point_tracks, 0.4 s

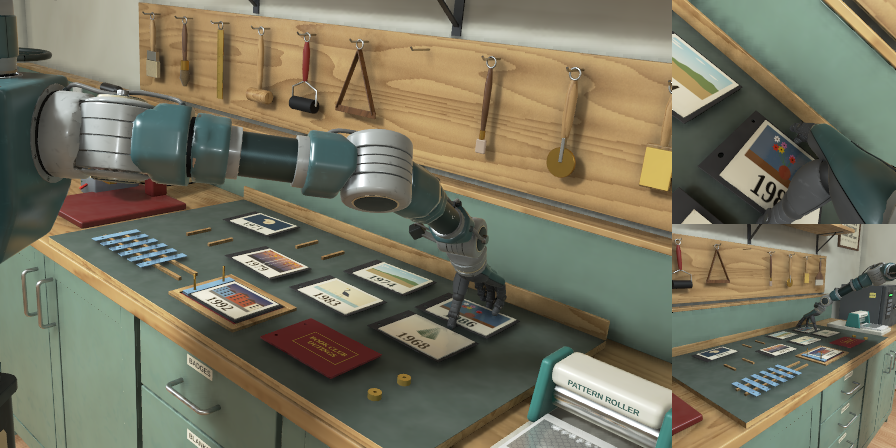R 254 175 1396, -9 94 34, 63 -21 75, 96, tips 15 -11 123, 24 127 113, 3 115 125, -15 127 113, -28 76 109. Base. Camera 612, 6 -95 -31
0: (475.9, 256.3, 1.355)
1: (451.0, 322.8, 1.353)
2: (480.7, 304.3, 1.439)
3: (0.015, -0.011, 0.123)
4: (0.024, 0.127, 0.113)
5: (0.003, 0.115, 0.125)
6: (-0.015, 0.127, 0.113)
7: (-0.028, 0.076, 0.109)
base: (0.000, 0.000, 0.000)

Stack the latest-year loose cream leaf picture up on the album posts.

0: (475.6, 258.2, 1.355)
1: (450.8, 324.7, 1.353)
2: (480.5, 306.1, 1.440)
3: (0.014, -0.004, 0.125)
5: (0.004, 0.111, 0.126)
6: (-0.015, 0.127, 0.112)
